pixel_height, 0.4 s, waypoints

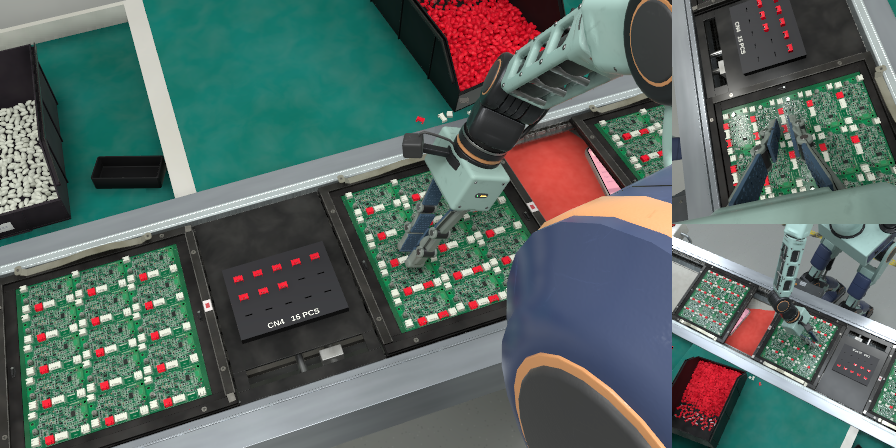R 63 840 621, -41 91 -13, -30 0 95, 18. Base. Camera 898, -4 78 62, 100 6 0

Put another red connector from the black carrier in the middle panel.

R414246060499500501501 B500500500
